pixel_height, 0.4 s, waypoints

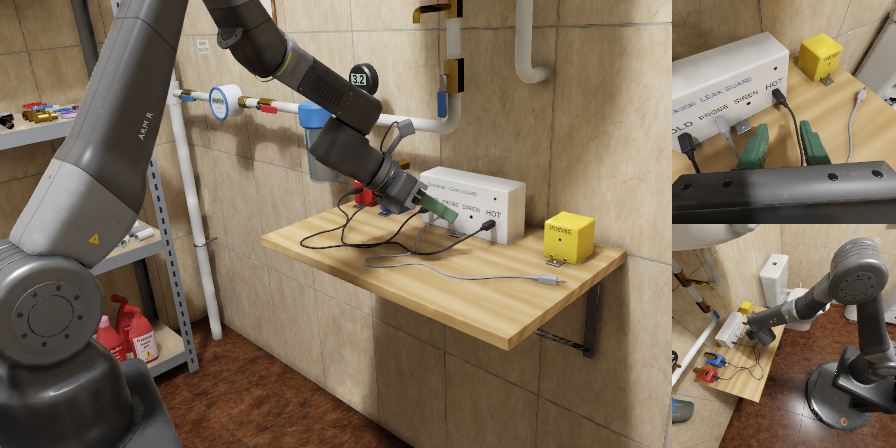R 160 367 947, 79 61 8, 18 -10 -98, 36. Base. Camera 445, -3 37 93, 100 8 0

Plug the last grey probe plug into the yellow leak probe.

R484229070506551496500
